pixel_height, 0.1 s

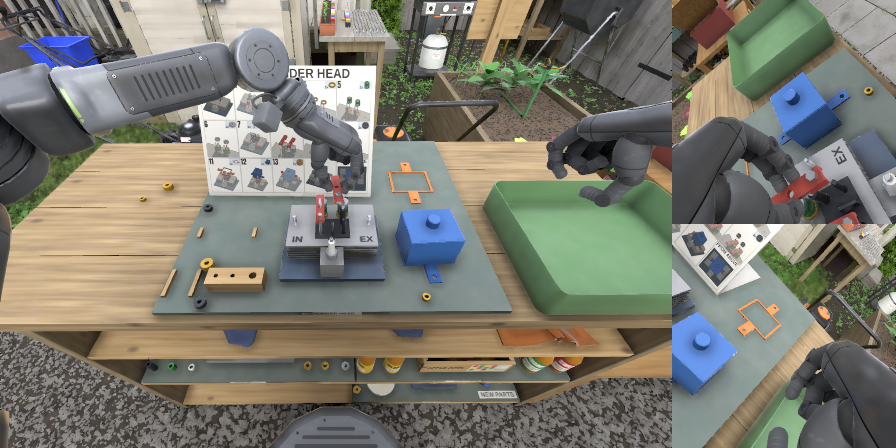R 324 249 296, 1 100 0, -26 0 97, 16, tips 18 25 106, 17 68 108, 6 43 74, -10 40 66, -22 39 59. L 1 316 389, 0 100 -1, -100 0 -7, 11, tips 15 -34 124, 24 -60 125, 7 -59 126, -10 -42 56, -22 -42 51. Base. Head 0 45. Camera 493, 0 73 68, 100 0 0

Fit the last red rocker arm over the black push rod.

R569187245500500500500t500500500i500500500m500500500r500500500l500500499 L340188168500502500489t502482494i499507498m499510496r500501501l500500500
